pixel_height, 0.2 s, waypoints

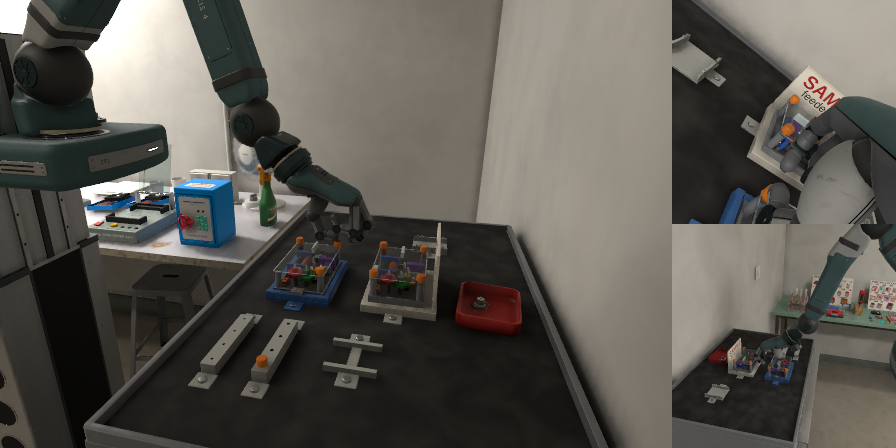R 14 264 645, 13 99 1, 93 -12 -36, 6, tips 18 32 105, 18 62 108, 6 43 68. Base. Camera 315, 0 33 94, 100 -1 0

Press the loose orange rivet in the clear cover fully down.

R342249040500500500501t500500501i499500500m500500505 B500500500
